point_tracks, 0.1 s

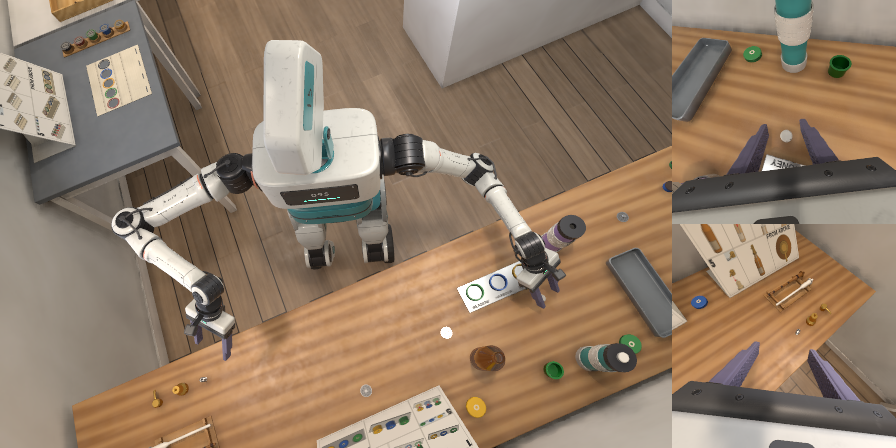R -360 359 1167, -15 75 64, -89 -39 25, 90. L 662 225 1249, 50 64 58, -71 69 -15, 58. Base. Camera 1389, -12 -33 -94
0: (209.7, 321.5, 1.090)
1: (227.1, 354.9, 1.153)
2: (196.6, 337.3, 1.180)
10: (539.0, 273.1, 1.180)
11: (538.8, 304.0, 1.243)
12: (554.8, 286.2, 1.255)
base: (0.000, 0.000, 0.000)

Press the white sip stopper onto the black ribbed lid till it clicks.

0: (209.7, 321.4, 1.090)
1: (227.1, 354.9, 1.153)
2: (196.6, 337.3, 1.180)
10: (538.5, 273.4, 1.183)
11: (538.3, 304.3, 1.246)
12: (554.3, 286.4, 1.258)
